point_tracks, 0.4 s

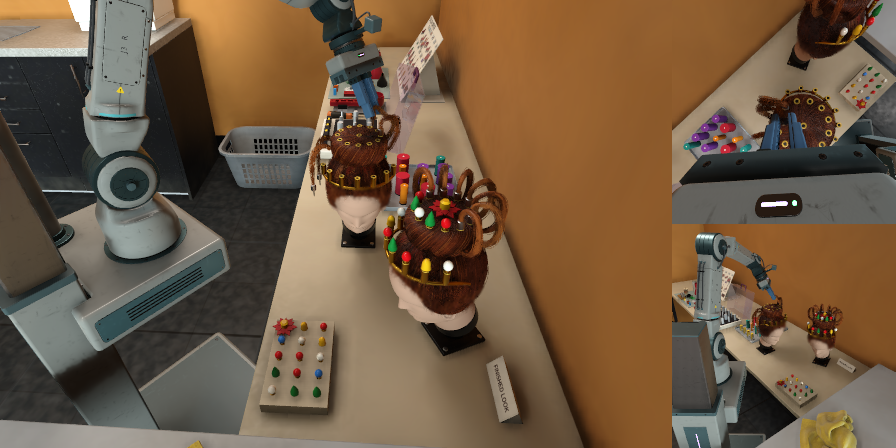R 74 -235 885, 38 89 25, -69 45 -56, 11. Base. Camera 674, -2 -79 -61
0: (349.6, 51.5, 0.854)
1: (375.8, 107.0, 0.893)
2: (366.1, 111.5, 0.876)
base: (0.000, 0.000, 0.000)

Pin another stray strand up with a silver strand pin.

0: (354.4, 50.9, 0.858)
1: (378.9, 106.8, 0.894)
2: (372.7, 109.8, 0.883)
